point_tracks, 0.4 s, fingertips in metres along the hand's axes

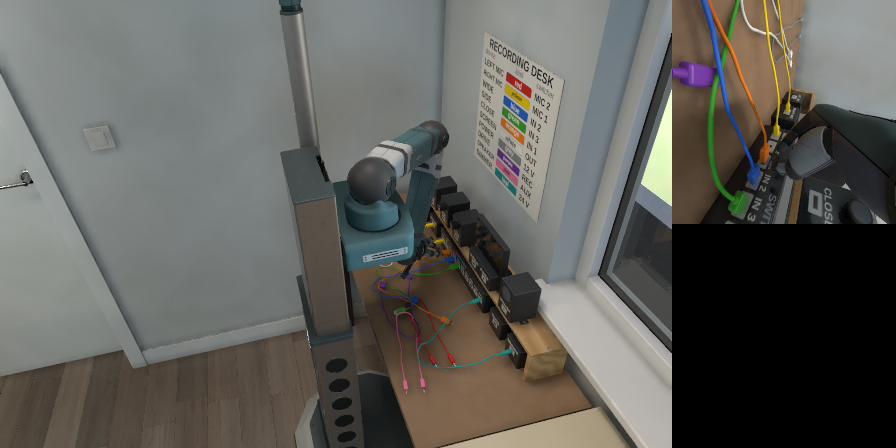R 351 90 1733, 83 28 47, -22 -61 76, 4, tips 15 33 124, 16 60 125, 6 43 74. Base. Camera 1219, -9 -79 -60
0: (410.4, 239.8, 1.677)
1: (438.3, 251.4, 1.724)
2: (435.6, 246.9, 1.743)
3 thumb: (0.015, 0.033, 0.124)
4 index: (0.016, 0.060, 0.125)
5 middle: (0.006, 0.043, 0.074)
base: (0.000, 0.000, 0.000)

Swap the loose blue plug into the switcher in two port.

0: (408.6, 237.4, 1.681)
1: (435.7, 249.6, 1.731)
2: (433.0, 245.0, 1.749)
4 index: (0.015, 0.061, 0.126)
5 middle: (0.006, 0.043, 0.075)
